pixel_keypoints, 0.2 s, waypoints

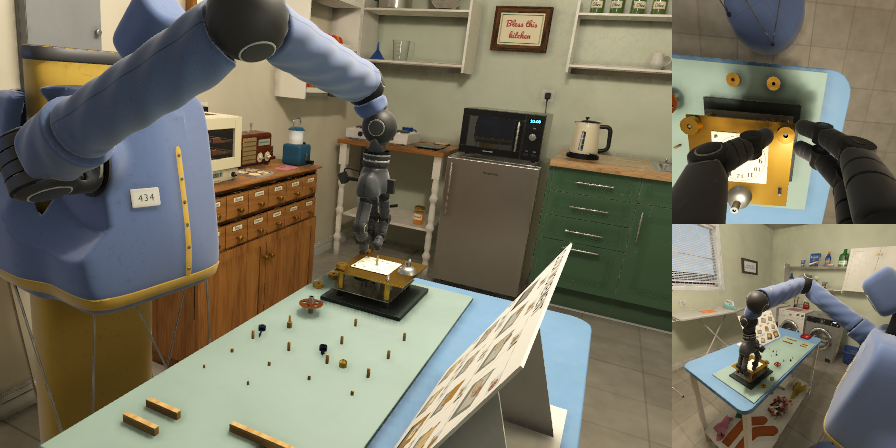R 74 41 1247, -8 96 26, 43 -21 88, 27, tips 0 -25 176, 15 24 178, -15 24 178. Base. Camera 472, 8 -96 -26

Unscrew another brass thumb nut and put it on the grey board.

R536451500522528503538524498i500500500m500500500 B500500500
